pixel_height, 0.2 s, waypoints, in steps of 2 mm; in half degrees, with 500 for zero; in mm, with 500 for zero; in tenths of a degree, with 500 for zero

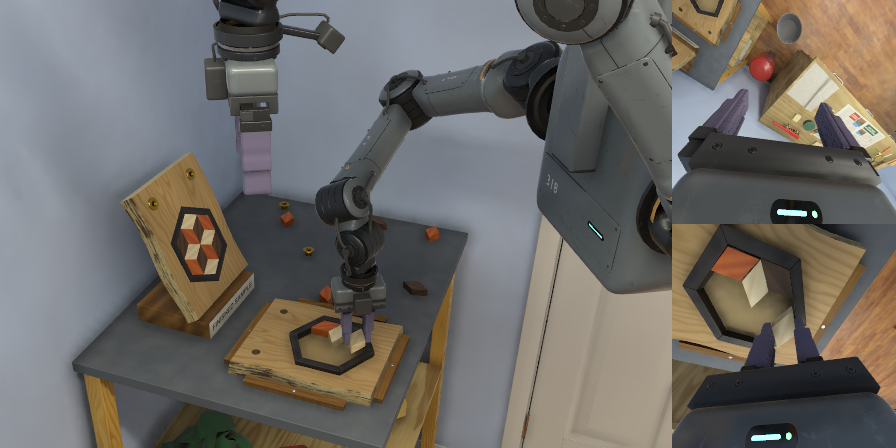R 58 922 1169, 0 100 0, 98 0 19, 30. L -84 367 768, 0 100 0, 18 0 -98, 94. Base. Camera 1839, 1 50 86, 100 -2 0

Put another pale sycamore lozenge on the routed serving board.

R355336454500500500489 L252160736 B500500500
